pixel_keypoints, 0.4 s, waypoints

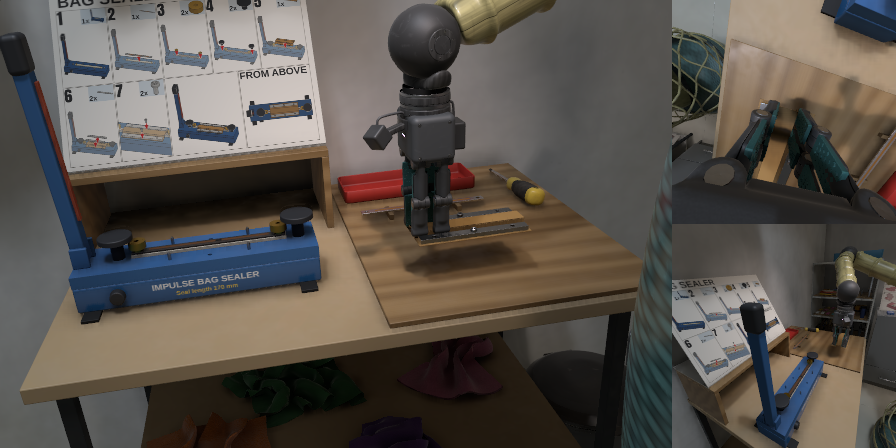R 123 -11 853, 7 91 41, -17 -39 91, 24. Base. Camera 435, -7 -92 -40

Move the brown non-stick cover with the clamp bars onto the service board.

R629410518630538530625529504 B500500500
